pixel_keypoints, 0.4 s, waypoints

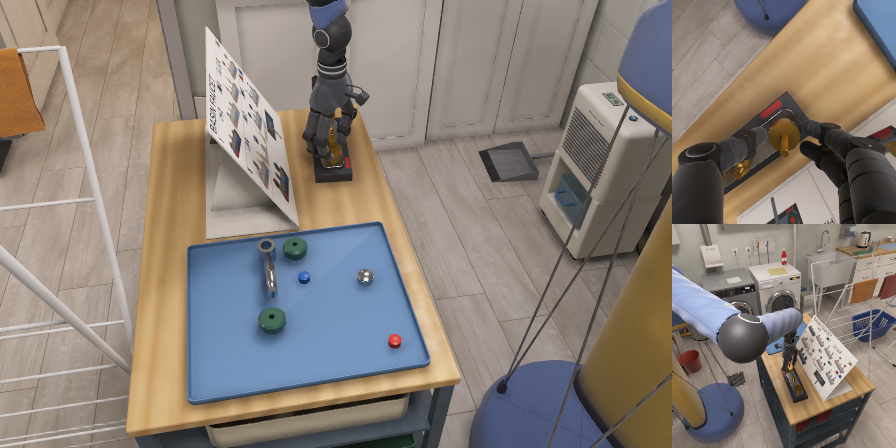R -8 -179 1294, 0 73 69, -59 55 -59, 44, tips 0 -34 177, 15 32 178, -15 32 178. Camera 837, 0 -73 -69

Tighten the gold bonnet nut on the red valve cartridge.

R495310500493366505497393495t500500500i500500500m500500500
